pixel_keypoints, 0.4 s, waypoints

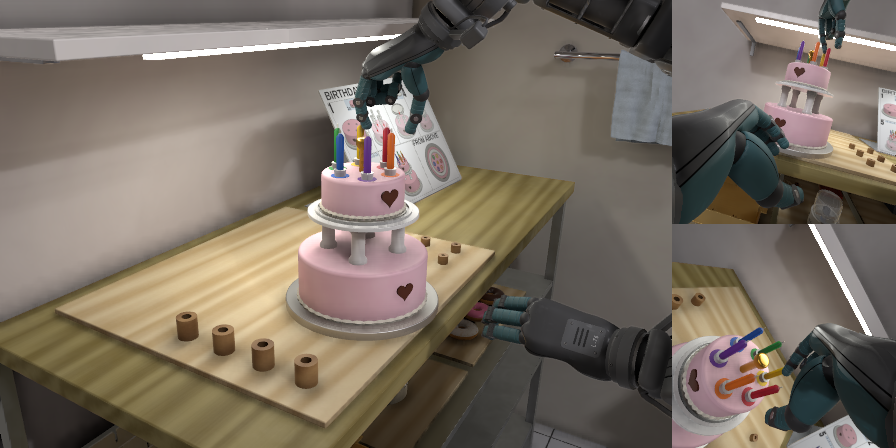R 74 -142 834, 2 78 63, -97 -14 20, 29, tips 15 16 124, 15 78 126, 7 43 68, -10 42 61. L 237 129 764, -21 18 96, 90 41 12, 50, tips 15 -14 125, 21 -79 125, 4 -79 125, -12 -79 122. Base. Camera 1288, 0 -94 -34

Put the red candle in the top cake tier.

R566205572579326566544320566t500498500i500503500m500501506r500499505 L737649497708668497657633498i500500500m500500500r500499500
